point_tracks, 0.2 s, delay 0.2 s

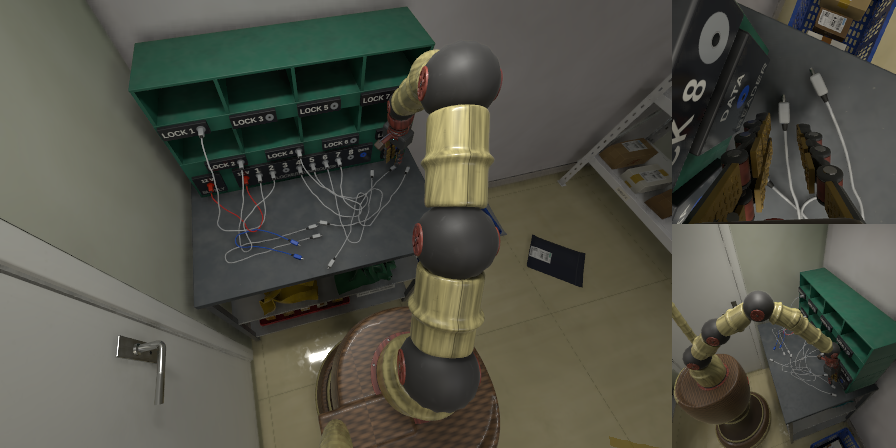R 212 -239 1083, 9 34 94, 67 68 -31, 25. Base. Camera 1696, 0 -50 -87
0: (395.9, 138.3, 0.971)
1: (388.2, 154.3, 1.090)
2: (397.1, 161.8, 1.076)
base: (0.000, 0.000, 0.000)

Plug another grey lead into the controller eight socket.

0: (393.2, 147.5, 1.011)
1: (386.3, 161.8, 1.130)
2: (394.9, 169.1, 1.116)
